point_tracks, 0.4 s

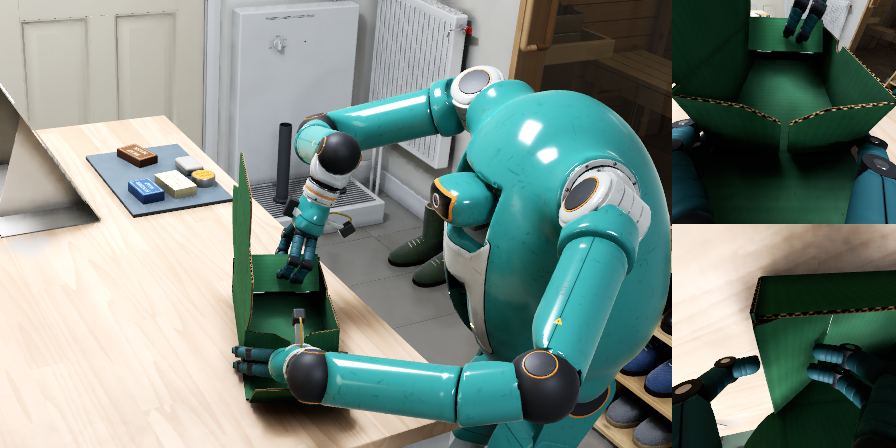R -93 85 1714, -42 86 27, 20 38 -90, 48, tips 0 -32 130, 12 35 128, -12 30 131. L -71 209 1550, -18 2 98, 98 1 18, 126, tips 0 82 141, 12 -83 139, -12 -81 142. Base. Camera 900, 7 -89 -44
0: (310.0, 211.8, 1.682)
1: (278.4, 263.7, 1.745)
2: (284.2, 280.3, 1.684)
3: (0.000, -0.032, 0.130)
4: (0.012, 0.035, 0.128)
5: (-0.012, 0.030, 0.131)
10: (300.1, 365.5, 1.432)
11: (335.3, 355.9, 1.562)
12: (242.7, 356.8, 1.537)
13: (0.000, 0.082, 0.141)
14: (0.012, -0.083, 0.139)
15: (-0.012, -0.081, 0.142)
base: (0.000, 0.000, 0.000)

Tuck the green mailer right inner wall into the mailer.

0: (310.1, 212.8, 1.683)
1: (278.7, 264.6, 1.746)
2: (284.2, 280.9, 1.687)
4: (0.012, 0.031, 0.131)
5: (-0.012, 0.031, 0.130)
10: (300.4, 365.8, 1.432)
11: (335.3, 356.4, 1.563)
12: (242.7, 357.0, 1.537)
13: (0.000, 0.062, 0.148)
14: (0.012, -0.080, 0.140)
15: (-0.012, -0.050, 0.151)
